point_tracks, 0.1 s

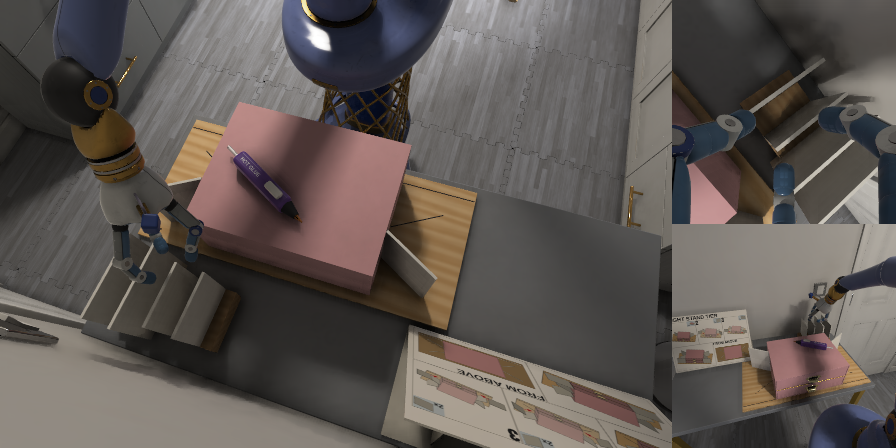R -249 49 625, 14 78 62, -99 15 3, 53, tips 0 -33 147, 33 19 147, -28 16 147. Base. Camera 807, -4 -36 -93
0: (131.1, 188.8, 0.551)
1: (190.5, 252.2, 0.624)
2: (142.0, 259.6, 0.626)
3: (0.000, -0.033, 0.147)
4: (0.033, 0.019, 0.147)
5: (-0.028, 0.016, 0.147)
base: (0.000, 0.000, 0.000)

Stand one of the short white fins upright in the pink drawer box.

0: (123.5, 223.4, 0.544)
1: (174.1, 284.1, 0.624)
2: (129.4, 278.4, 0.632)
3: (0.000, -0.033, 0.146)
4: (0.029, 0.017, 0.147)
5: (-0.029, 0.017, 0.147)
